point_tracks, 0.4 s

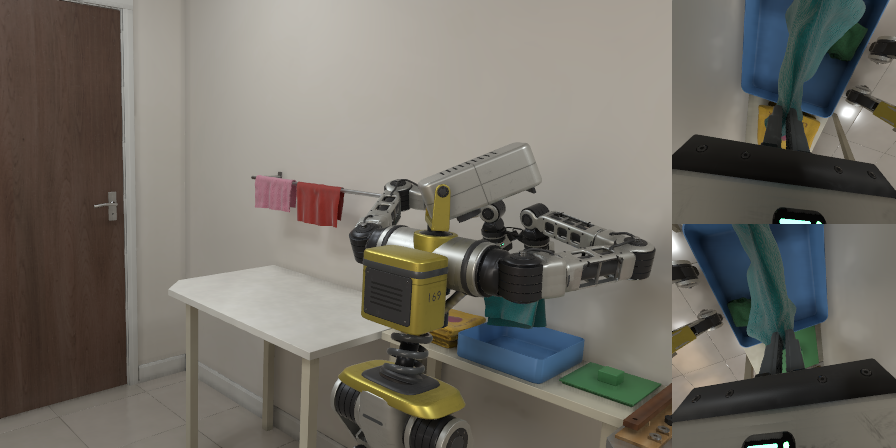R 561 175 1659, 15 93 33, 72 -33 62, 7. L 472 155 1753, 15 93 32, -71 33 -62, 7. Base. Camera 649, 4 -99 -16
0: (535.5, 246.2, 1.620)
1: (534.7, 287.9, 1.651)
2: (539.6, 284.1, 1.668)
10: (493.3, 238.1, 1.714)
11: (493.5, 277.8, 1.745)
12: (498.7, 274.2, 1.762)
base: (0.000, 0.000, 0.000)

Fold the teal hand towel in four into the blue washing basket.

0: (535.7, 246.1, 1.619)
1: (535.2, 287.8, 1.650)
2: (539.7, 284.2, 1.666)
10: (493.4, 238.0, 1.714)
11: (493.8, 277.5, 1.745)
12: (498.3, 274.3, 1.760)
base: (0.002, 0.000, 0.006)
